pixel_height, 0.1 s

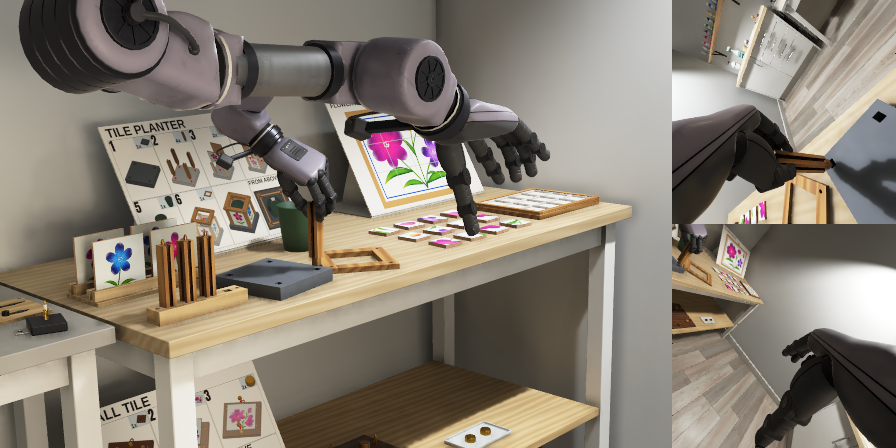R 167 221 1151, 35 92 18, 45 -33 83, 96, tips 15 -12 123, 26 105 124, 5 106 125, -16 106 122, -40 102 103. L -48 365 1813, 27 89 36, -81 1 59, 13, tips 15 -33 124, 22 -61 126, 5 -61 125, -12 -43 56, -28 -40 51. Base. Camera 494, -1 21 98, 100 3 0

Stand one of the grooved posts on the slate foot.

R488197273t500500500i500500500m500500500r500500500l500500500 L313213125498503499487t504469486i498519492m500514494r500500500l500500500
